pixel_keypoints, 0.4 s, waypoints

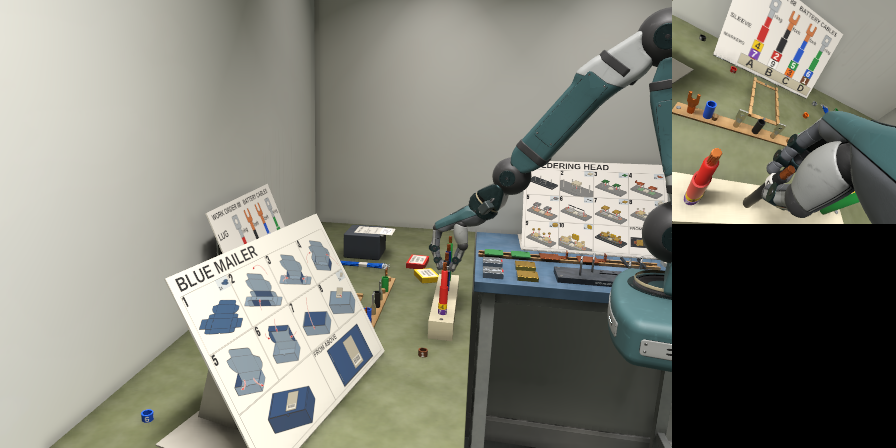R 243 88 1246, -9 98 15, -76 -17 62, 10, tips 16 33 124, 24 57 126, 7 59 124. Base. Camera 1339, 0 -97 -25

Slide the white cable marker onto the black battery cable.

R615514511613595512603591509t500499500i500501500m500501500 B500500500
